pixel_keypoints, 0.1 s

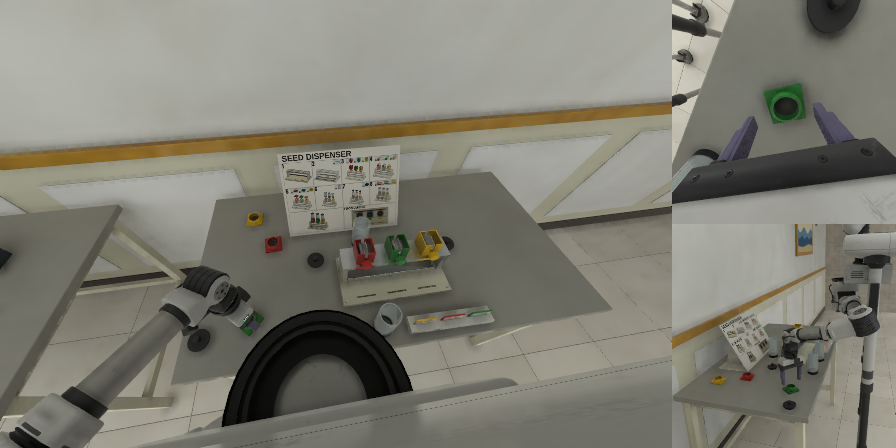R -256 259 622, 0 61 79, -84 -43 34, 78. Base. Head -8 52. Camera 708, 0 -61 -79

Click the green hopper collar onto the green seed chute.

R392616508421653507397623507 B500500500
